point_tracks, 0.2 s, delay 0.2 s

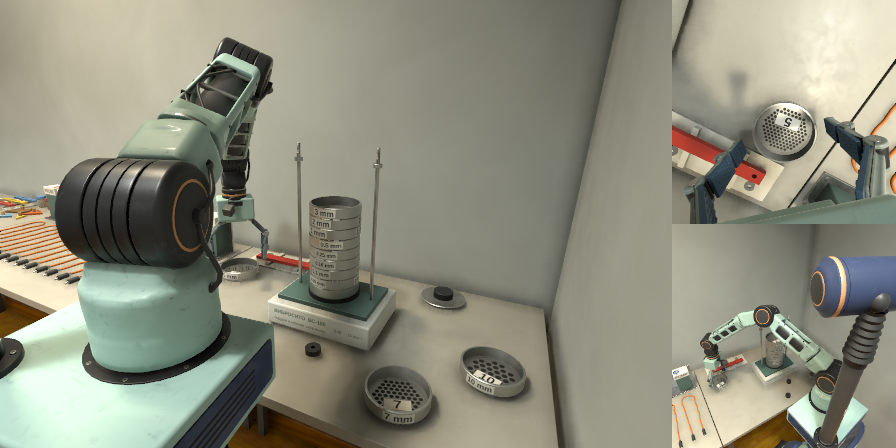R -274 100 1038, -1 95 30, -95 9 -31, 126. Base. Camera 465, 2 -95 -31
0: (235.2, 217.6, 1.002)
1: (264.2, 255.2, 1.061)
2: (211.0, 261.3, 1.015)
base: (0.000, 0.000, 0.000)

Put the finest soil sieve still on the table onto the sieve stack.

0: (235.4, 221.6, 1.008)
1: (264.1, 258.8, 1.068)
2: (211.3, 265.0, 1.022)
